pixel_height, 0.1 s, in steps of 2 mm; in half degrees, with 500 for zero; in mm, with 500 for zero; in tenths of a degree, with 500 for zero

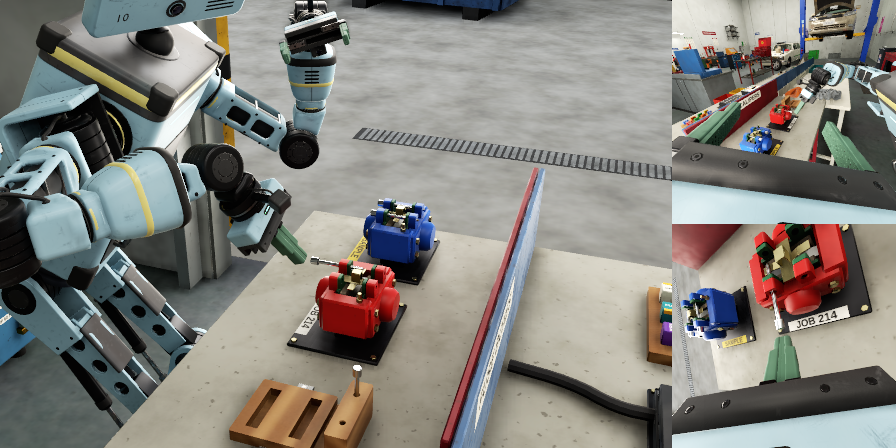R -59 593 1055, 57 80 19, -31 42 -85, 0. L -38 367 1479, 8 7 -99, -95 30 -5, 110. Base. Camera 1573, 0 45 89, 100 0 0

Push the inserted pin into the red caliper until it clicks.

R297255490500500500501 L315047603
